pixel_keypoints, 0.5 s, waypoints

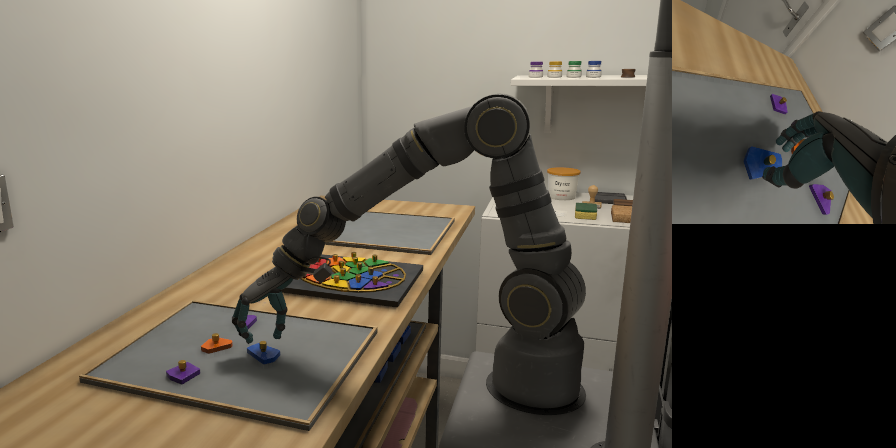R -122 183 1036, 2 96 28, -99 6 -15, 33, tips 13 16 105, 19 62 105, 5 62 105. Base. Camera 512, -2 -96 -28

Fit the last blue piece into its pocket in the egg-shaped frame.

R423574505437673504416675507t500510500i501492500m500490500 B500500500
